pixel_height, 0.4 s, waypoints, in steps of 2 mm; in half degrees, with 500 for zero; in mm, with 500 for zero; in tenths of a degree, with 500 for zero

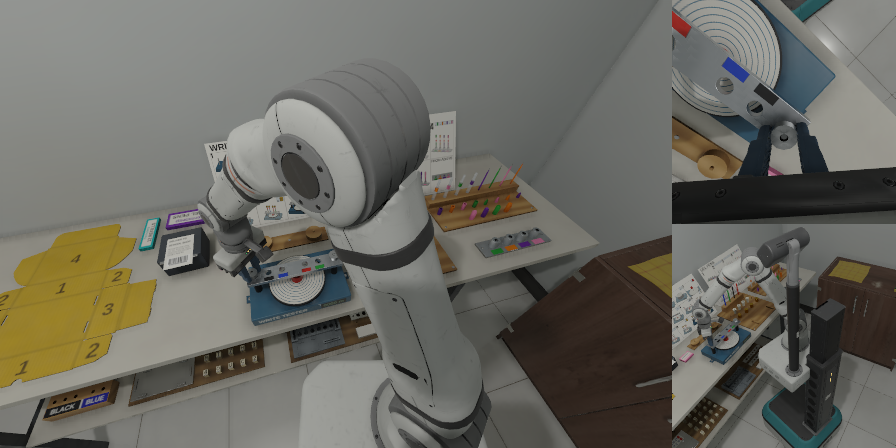R -213 565 353, 0 100 0, -49 0 -87, 25. Base. Camera 1544, 0 74 68, 100 0 0

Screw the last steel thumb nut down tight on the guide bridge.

R251271489500610499494 B500500500
